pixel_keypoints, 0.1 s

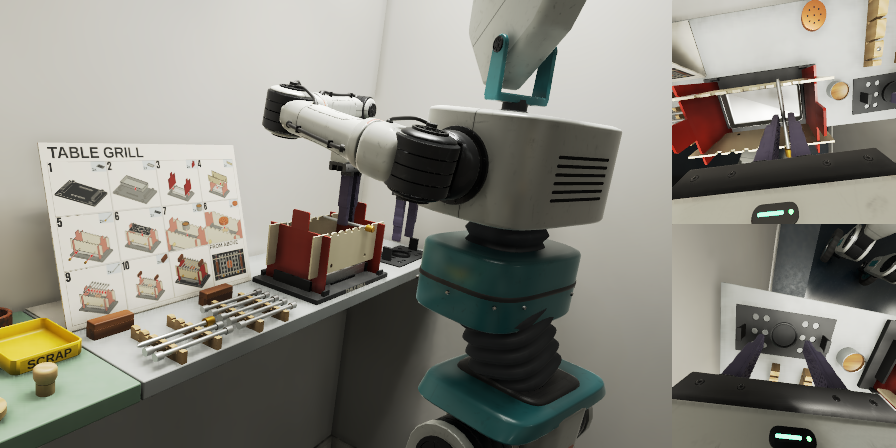R 193 31 1526, -12 97 21, -53 12 -84, 73. L 23 -11 1260, -12 97 21, 55 -11 83, 14. Base. Camera 397, 12 -97 -21

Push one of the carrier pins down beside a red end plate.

L515414499513488502504491497 B500500500
